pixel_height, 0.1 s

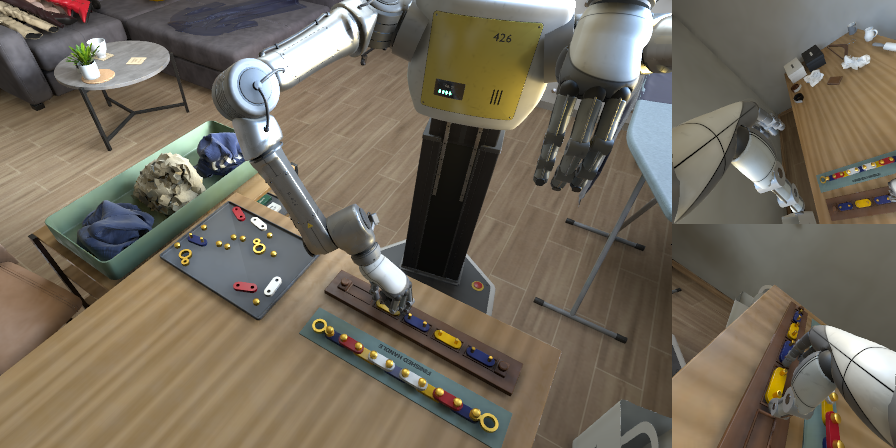R 121 821 560, 0 100 0, 80 0 -60, 36, tips 13 15 134, 16 86 136, 7 47 79, -11 44 71. L 253 281 411, 0 100 0, 37 0 93, 104, tips 9 10 133, 25 -112 135, 6 -113 135, -11 -113 131. Base. Camera 863, -1 71 71, 100 1 0

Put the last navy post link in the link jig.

R389300046500500500501t500500500i500500500m500500500r500500500 L552144582 B500500500
